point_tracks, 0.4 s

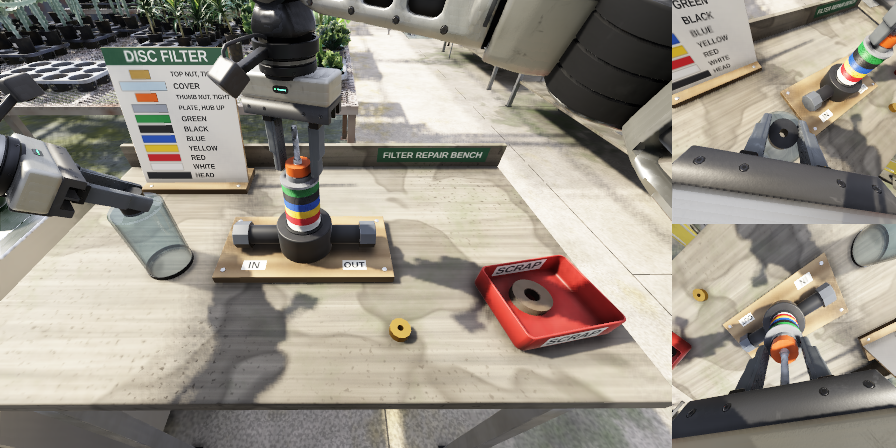R -53 -85 394, 0 73 69, -94 -23 24, 45. L -289 -40 401, 49 17 85, 71 49 -51, 35. Base. Head 0 43. Camera 392, 0 -73 -69
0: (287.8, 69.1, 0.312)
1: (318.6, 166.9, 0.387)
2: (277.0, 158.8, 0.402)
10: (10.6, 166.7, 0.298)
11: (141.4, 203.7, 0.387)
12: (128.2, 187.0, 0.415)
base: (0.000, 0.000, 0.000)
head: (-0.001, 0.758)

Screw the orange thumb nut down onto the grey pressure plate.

0: (287.4, 69.3, 0.313)
1: (317.3, 157.0, 0.407)
2: (275.8, 169.1, 0.383)
10: (11.8, 167.5, 0.300)
11: (140.6, 203.1, 0.391)
12: (129.8, 189.5, 0.414)
